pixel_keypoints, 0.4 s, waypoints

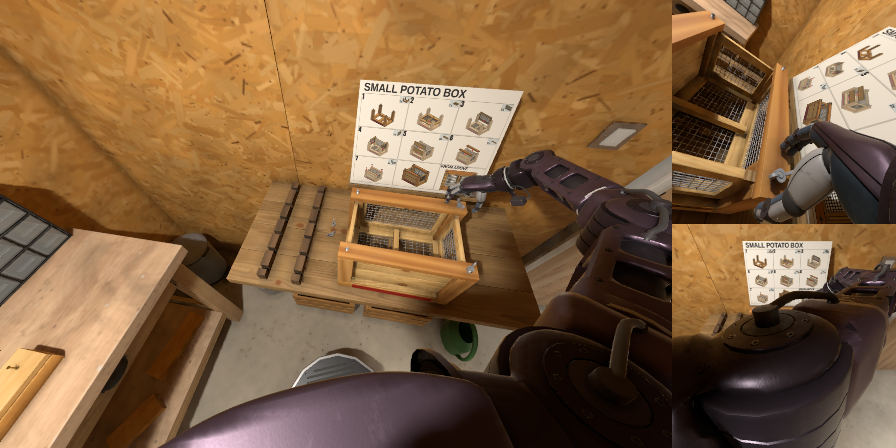R 380 -60 678, 0 59 81, -83 -45 33, 65, tips 13 1 105, 20 78 106, 5 78 105, -8 34 56, -18 33 50. Base. Head -11 54. Camera 754, 0 -58 -81

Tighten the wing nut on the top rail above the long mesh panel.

R644424501632475507615463496t500517500i500482500m500480500r500499500l500500499 B500500500
